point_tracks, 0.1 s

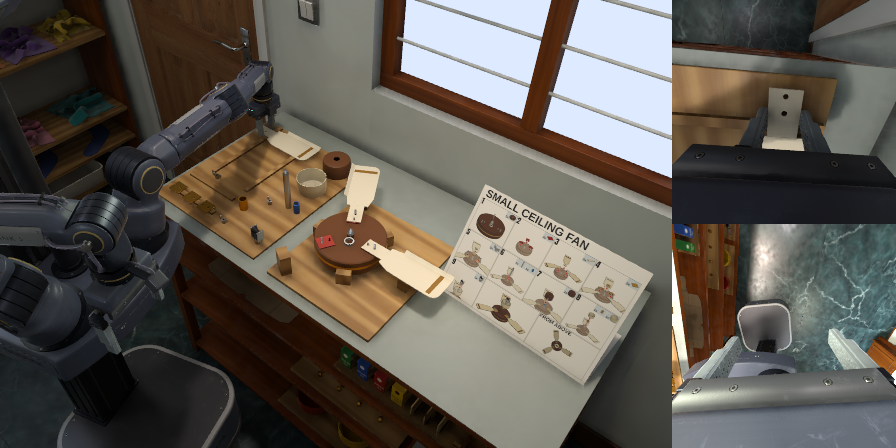R -338 160 992, 1 72 69, -39 64 -66, 110. L -242 -328 2032, 0 72 70, 65 -53 54, 40. Base. Camera 1201, -1 -72 -69
0: (116.1, 270.6, 0.909)
1: (157.7, 290.2, 1.035)
2: (110.2, 347.7, 0.949)
10: (262.2, 98.4, 1.948)
11: (271.4, 124.6, 2.048)
12: (259.1, 132.3, 2.015)
base: (0.000, 0.000, 0.000)

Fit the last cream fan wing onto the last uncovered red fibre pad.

0: (116.0, 270.5, 0.909)
1: (157.7, 290.0, 1.035)
2: (110.2, 347.6, 0.949)
10: (262.2, 98.5, 1.948)
11: (267.3, 127.2, 2.037)
12: (263.2, 129.8, 2.026)
